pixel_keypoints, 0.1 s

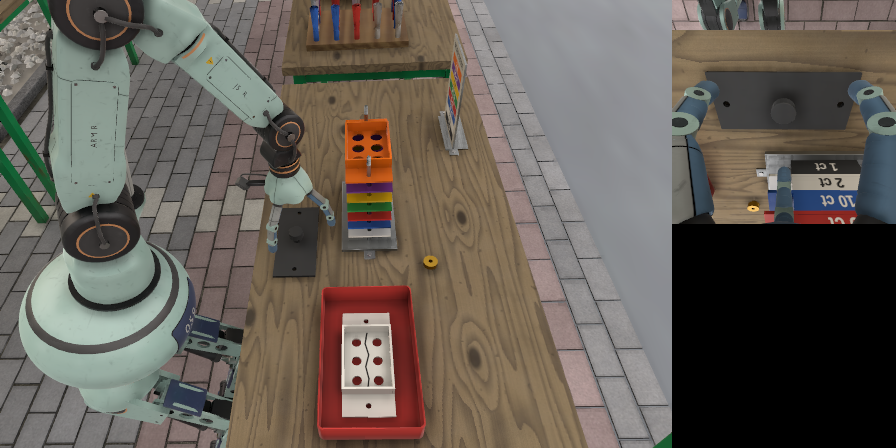R -89 -5 1046, 5 68 73, 51 -65 56, 141, tips 0 -78 147, 68 39 147, -68 39 146. Base. Camera 823, -5 -68 -73

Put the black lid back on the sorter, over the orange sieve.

R450435502435537500478461503t500499500i500500500m500500500 B500500500
